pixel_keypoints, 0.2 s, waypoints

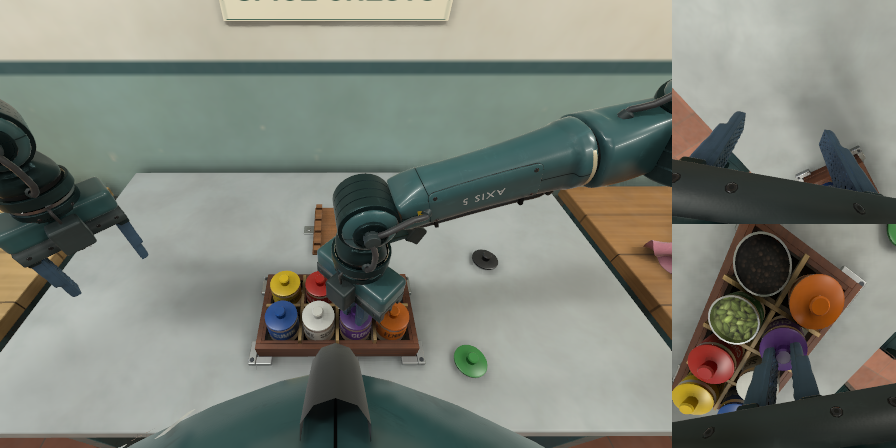R 29 132 461, 0 70 72, 71 51 -49, 15. L -325 61 432, 1 70 72, 71 -51 49, 80. Base. Head 0 46. Camera 502, 0 -70 -72

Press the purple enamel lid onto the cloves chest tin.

R523560506506614513531647496 L215469501
